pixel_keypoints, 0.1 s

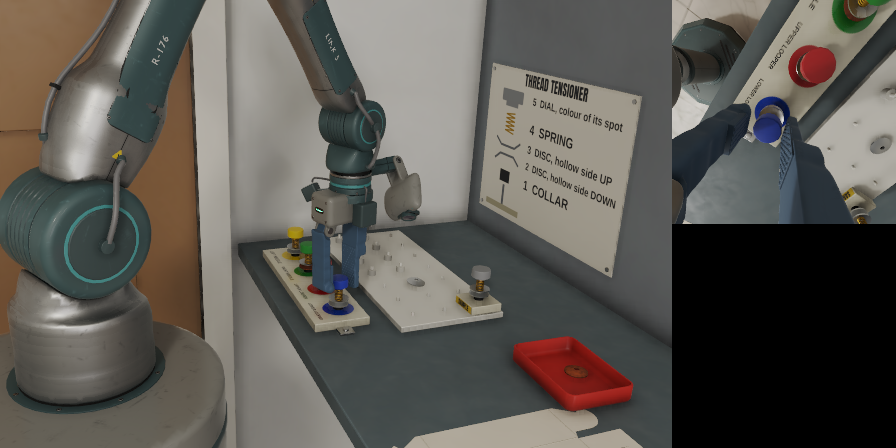R 18 86 1127, -2 95 32, 76 -19 62, 38. Base. Camera 517, 2 -94 -33

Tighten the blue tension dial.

R509471504499588497512568511 B500500500
